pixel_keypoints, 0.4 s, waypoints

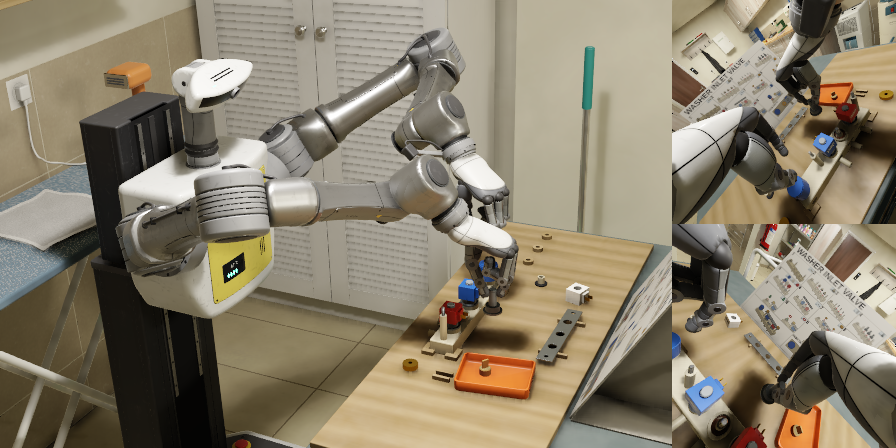R 267 112 1715, 9 91 41, 98 0 -21, 2, tips 16 37 134, 18 61 135, 7 49 68, -11 47 60. L 265 23 1843, 9 92 39, -62 -25 74, 12, tips 15 -30 134, 16 -70 136, 7 -47 81, -11 -44 72. Base. Camera 954, -6 -91 -42

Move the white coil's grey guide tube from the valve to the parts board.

R664553505661646504671646505t500511497i501489496r500500500 L637430515632516516646524514t500500500i500500500m500500500r500500499 B500500500
